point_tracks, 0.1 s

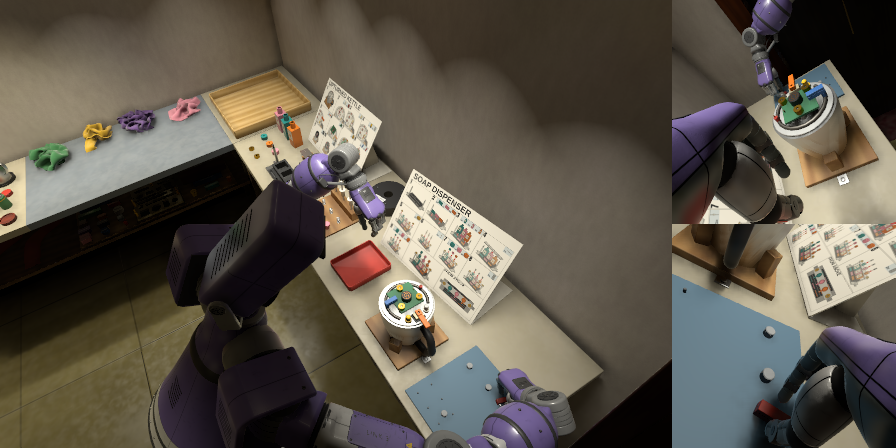R 435 447 1059, 11 67 74, -18 -72 68, 10, tips 15 29 124, 15 64 125, 6 44 74, -10 40 66. L 95 16 1180, 11 67 73, -62 -53 58, 10, tips 15 -29 124, 16 -65 125, 7 -43 74, -10 -41 65. Base. Camera 1151, -11 -67 -74
0: (513.7, 378.3, 0.971)
1: (506.5, 402.4, 1.049)
2: (501.2, 390.7, 1.069)
3: (0.015, 0.029, 0.124)
4: (0.015, 0.064, 0.125)
5: (0.006, 0.044, 0.074)
6: (-0.010, 0.040, 0.066)
10: (365.7, 198.9, 1.092)
11: (364.5, 225.9, 1.188)
12: (371.5, 231.5, 1.171)
13: (0.015, -0.029, 0.124)
14: (0.016, -0.065, 0.125)
15: (0.007, -0.043, 0.074)
16: (-0.010, -0.041, 0.065)
base: (0.000, 0.000, 0.000)

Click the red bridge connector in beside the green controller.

0: (513.0, 379.6, 0.976)
1: (506.0, 403.4, 1.054)
2: (500.7, 391.8, 1.075)
4: (0.015, 0.065, 0.125)
5: (0.006, 0.043, 0.074)
6: (-0.010, 0.041, 0.066)
10: (365.6, 198.9, 1.091)
11: (364.5, 225.9, 1.188)
12: (371.4, 231.5, 1.171)
13: (0.015, -0.030, 0.124)
14: (0.015, -0.064, 0.125)
15: (0.006, -0.043, 0.074)
16: (-0.010, -0.041, 0.066)
